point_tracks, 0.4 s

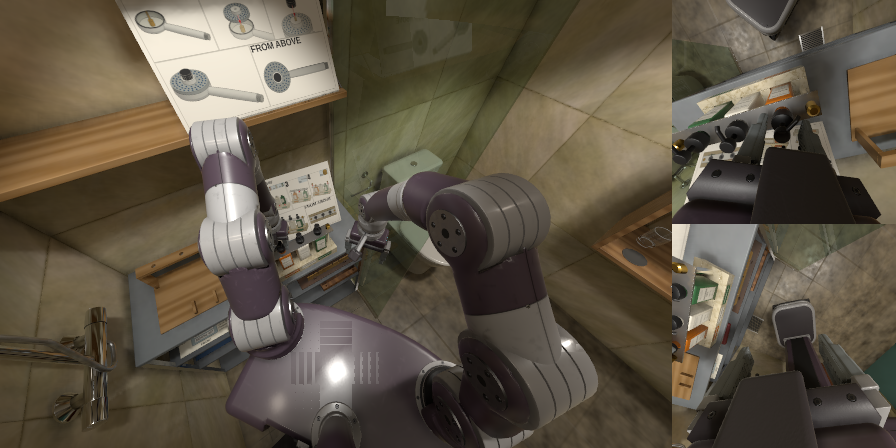R 89 90 686, 0 58 81, 94 28 -20, 94. L -209 78 825, 0 57 82, -100 4 -3, 45. Base. Camera 911, 0 -58 -82
0: (368.9, 230.7, 0.589)
1: (346.5, 246.8, 0.698)
2: (382.4, 258.2, 0.675)
10: (270.7, 225.9, 0.726)
11: (269.4, 244.7, 0.824)
12: (287.2, 243.8, 0.826)
base: (0.000, 0.000, 0.000)

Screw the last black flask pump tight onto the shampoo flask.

0: (368.8, 230.7, 0.589)
1: (346.4, 246.7, 0.698)
2: (382.3, 258.1, 0.675)
10: (271.9, 227.3, 0.736)
11: (270.4, 245.7, 0.833)
12: (288.0, 244.9, 0.835)
